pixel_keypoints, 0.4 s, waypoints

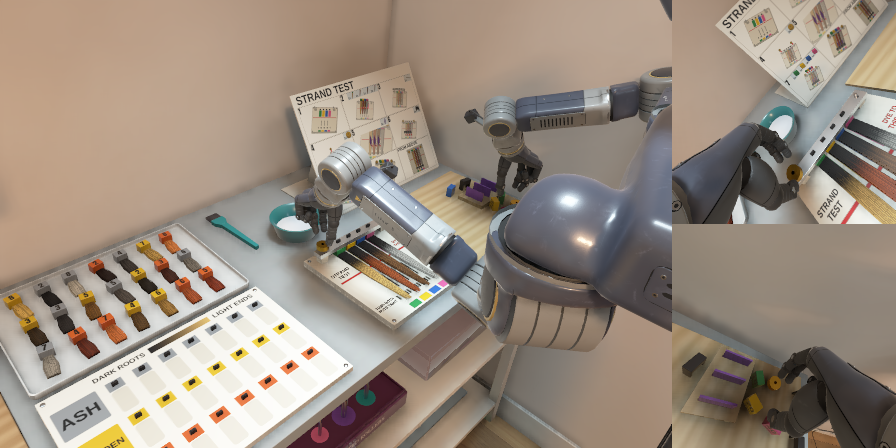R 420 -87 1267, -4 83 55, 84 -27 46, 44, tips 15 17 124, 23 76 125, 7 76 125, -10 40 66, -22 39 60. L -23 19 1059, -3 83 56, 40 52 -76, 32, tips 15 -23 124, 24 -70 125, 6 -70 125, -10 -40 66, -22 -39 60. Base. Camera 692, 3 -83 -56

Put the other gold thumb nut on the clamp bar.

R691391524670458528690453518t500500500i500500500m500500500r500500500l500500500 L489435499493524497482501502t500500500i500500500m500500500r500500501l501500500 B499500500
